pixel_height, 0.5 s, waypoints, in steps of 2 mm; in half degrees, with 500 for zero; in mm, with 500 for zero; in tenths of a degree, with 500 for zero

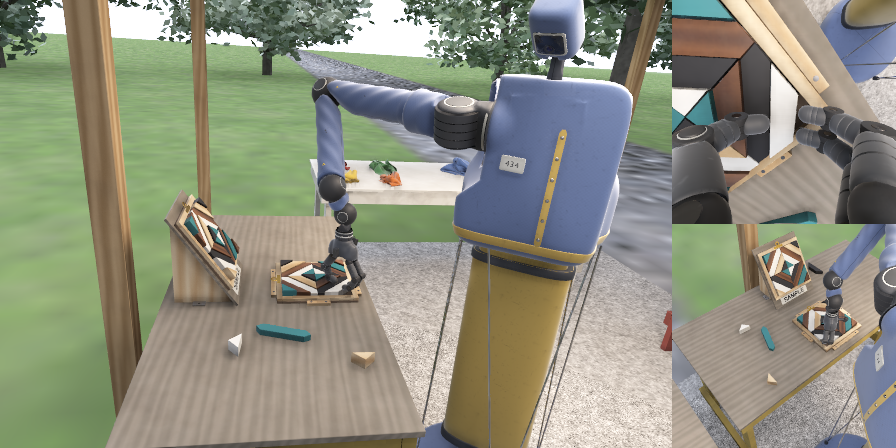R 66 781 1466, 1 100 -1, 79 -2 -61, 32, tips 0 -29 159, 15 26 160, -15 26 160. Base. Camera 1659, 2 35 94, 100 -6 0

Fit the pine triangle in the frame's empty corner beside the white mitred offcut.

R341270467500500500499t500501500i500500500 B500500500
